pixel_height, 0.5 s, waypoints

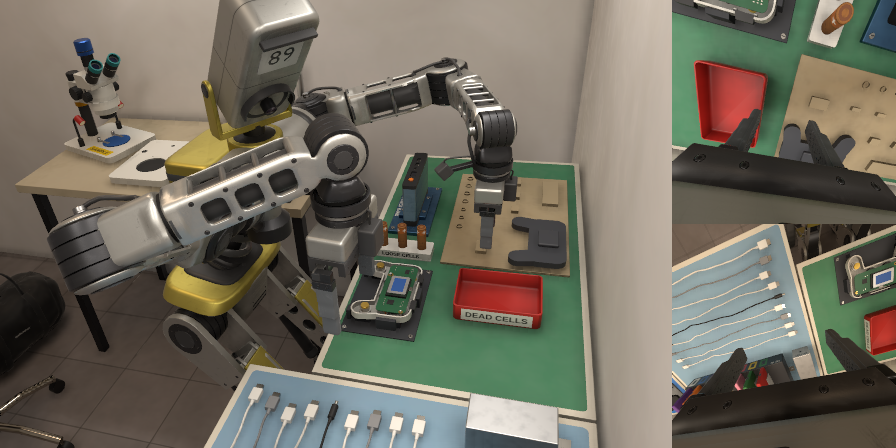R -26 491 588, 0 100 0, 39 0 92, 110. L 228 641 921, 0 100 0, 29 0 96, 63. Base. Camera 738, -5 54 84, 100 9 0

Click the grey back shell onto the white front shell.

R349293247 L548221070500500500500 B500500500
